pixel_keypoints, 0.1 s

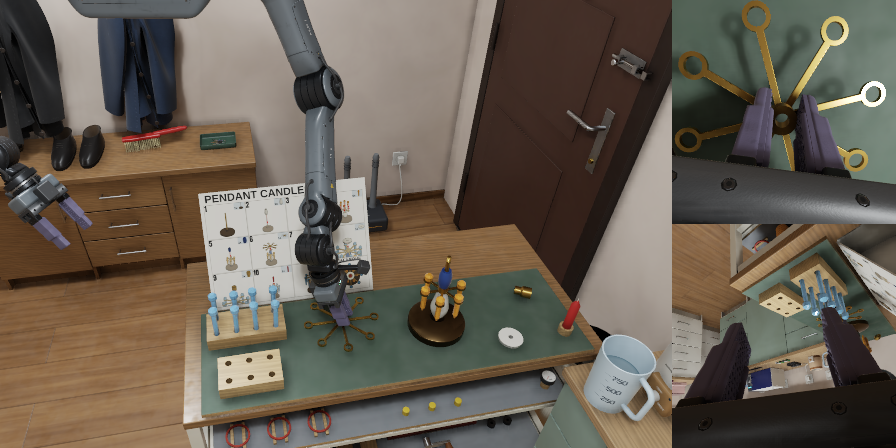R -556 19 1109, 57 75 35, 32 -59 74, 60. L 20 218 1238, 32 79 53, -22 61 -76, 22. Base. Camera 1016, 2 -78 -63

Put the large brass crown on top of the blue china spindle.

R195447500 L496552468511618474514603468 B500500500
